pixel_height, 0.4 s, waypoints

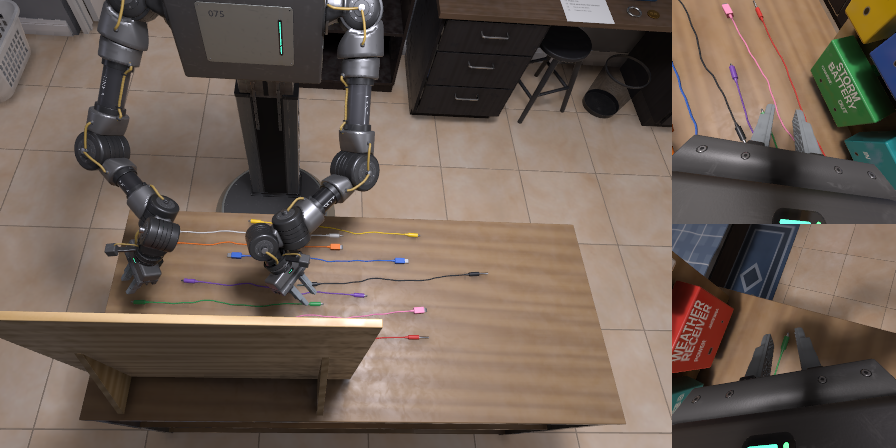R -461 1146 398, -54 78 -31, -49 1 87, 31. L 2 1141 374, 55 74 -39, -55 -3 -84, 27. Base. Camera 1261, 6 89 46, 100 -7 0

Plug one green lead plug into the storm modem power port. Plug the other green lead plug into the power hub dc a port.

R138295052504529494499 L307298053509456512500 B500500500
